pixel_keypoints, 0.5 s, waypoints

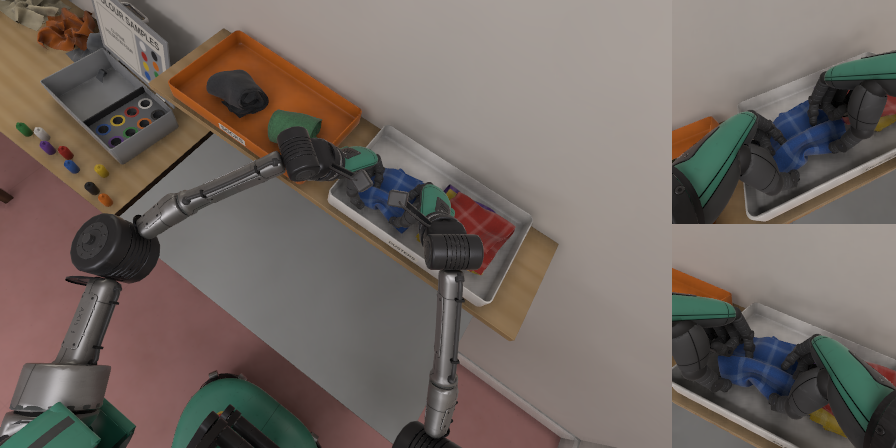R 128 -29 704, -40 12 91, 54 -77 34, 24, tips 15 20 124, 15 74 125, 6 44 74, -10 40 66, -22 39 60. L 65 -61 715, 23 57 79, -62 71 -33, 25, tips 15 -19 124, 15 -74 125, 7 -43 74, -10 -40 66, -21 -39 59. Base. Camera 978, 11 -39 -91

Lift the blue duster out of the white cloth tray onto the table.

R604460500559486503568467497t500507500i500491500m500500500r500500500l500500500 L521387500527462503536445497t500493500i500509500m500500500r500500500l499500500 B500500500
